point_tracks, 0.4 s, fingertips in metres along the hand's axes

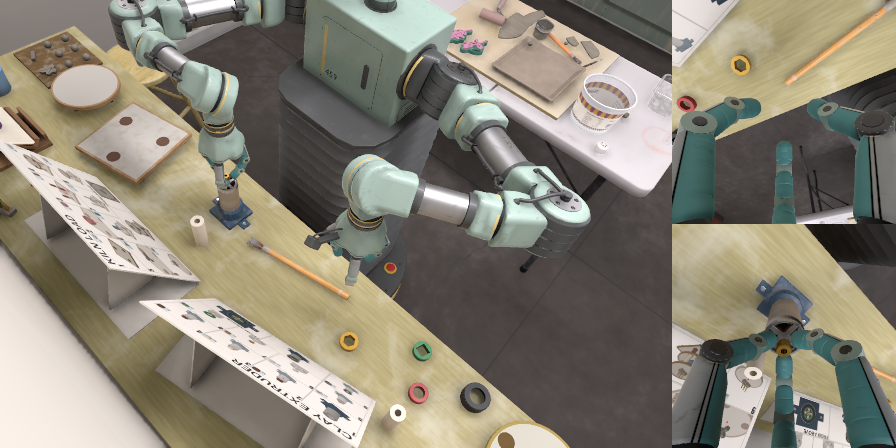R -243 -107 1062, -10 55 83, 83 50 -23, 18, tips 0 -17 147, 15 8 147, -15 9 146. L 32 71 916, -10 55 83, -78 -56 27, 52, tips 0 34 147, 29 -17 147, -30 -17 147. Base. Camera 989, 10 -55 -83
0: (219.7, 136.6, 0.963)
1: (218.3, 170.5, 1.067)
2: (231.6, 178.7, 1.058)
3 thumb: (0.000, -0.017, 0.147)
4 index: (0.015, 0.008, 0.147)
5 middle: (-0.015, 0.009, 0.146)
10: (361.1, 226.1, 0.817)
11: (337.0, 249.5, 0.926)
12: (366.9, 271.5, 0.906)
13 thumb: (0.000, 0.034, 0.147)
14 index: (0.029, -0.017, 0.147)
15 middle: (-0.030, -0.017, 0.147)
base: (0.000, 0.000, 0.000)

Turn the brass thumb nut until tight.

0: (219.7, 136.3, 0.962)
1: (215.9, 176.5, 1.056)
2: (233.7, 172.3, 1.067)
3 thumb: (0.000, -0.018, 0.147)
4 index: (0.015, 0.009, 0.147)
5 middle: (-0.016, 0.009, 0.146)
10: (361.1, 225.9, 0.817)
11: (337.0, 249.4, 0.926)
12: (366.9, 271.3, 0.907)
13 thumb: (0.000, 0.033, 0.147)
14 index: (0.030, -0.017, 0.147)
